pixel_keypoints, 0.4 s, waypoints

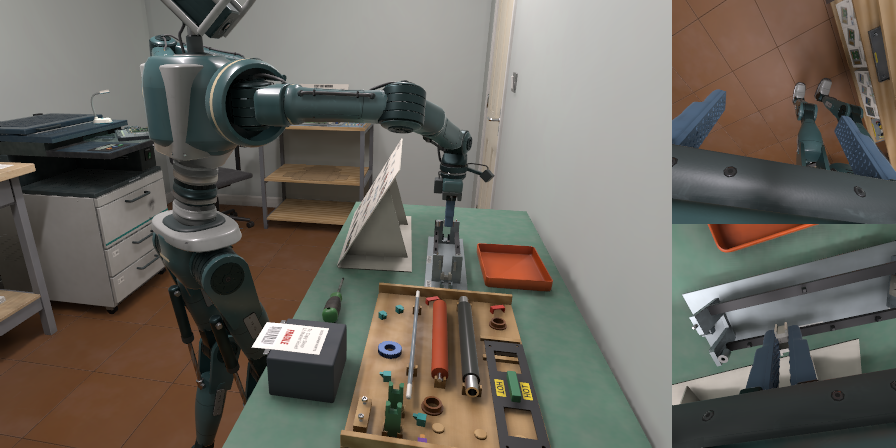R 297 -8 1224, 0 94 35, -21 34 -92, 11. L -269 -327 1624, 1 94 35, 62 27 -73, 110. Base. Camera 532, -1 -94 -35

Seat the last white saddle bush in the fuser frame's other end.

R615428500611492496611496504 L420306500432363500414356500 B560549500
